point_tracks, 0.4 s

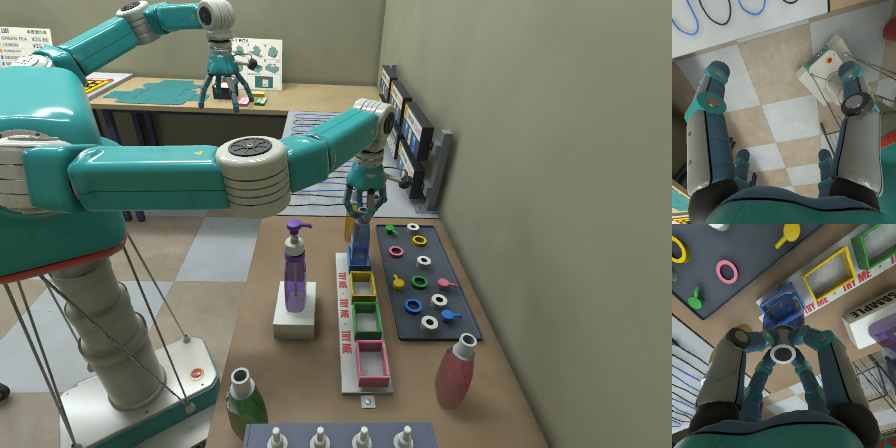R 61 -24 800, -4 82 57, -97 10 -21, 17, tips 0 -16 122, 15 0 123, 0 14 122, -16 0 123. L -312 -351 1020, -5 82 57, 55 50 -67, 126, tips 0 73 123, 73 0 123, 0 -73 123, -73 0 123. Base. Camera 602, 5 -82 -57
0: (367.0, 163.2, 0.732)
1: (369.8, 211.4, 0.804)
2: (354.0, 212.9, 0.796)
3: (0.000, -0.016, 0.122)
4: (0.015, 0.000, 0.123)
5: (0.000, 0.014, 0.122)
6: (-0.016, 0.000, 0.123)
10: (220.4, 54.7, 0.951)
11: (235.4, 107.5, 0.971)
12: (217.7, 93.9, 1.069)
13: (0.000, 0.073, 0.123)
14: (0.073, 0.000, 0.123)
15: (0.000, -0.073, 0.123)
16: (-0.073, 0.000, 0.123)
base: (0.000, 0.000, 0.000)

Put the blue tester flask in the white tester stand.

0: (366.4, 169.6, 0.740)
1: (366.2, 217.0, 0.811)
2: (356.8, 217.9, 0.806)
3: (0.000, 0.006, 0.108)
4: (-0.016, 0.000, 0.100)
5: (0.000, -0.017, 0.099)
6: (0.017, 0.000, 0.099)
10: (220.3, 54.7, 0.951)
11: (235.4, 107.5, 0.971)
12: (217.7, 93.8, 1.068)
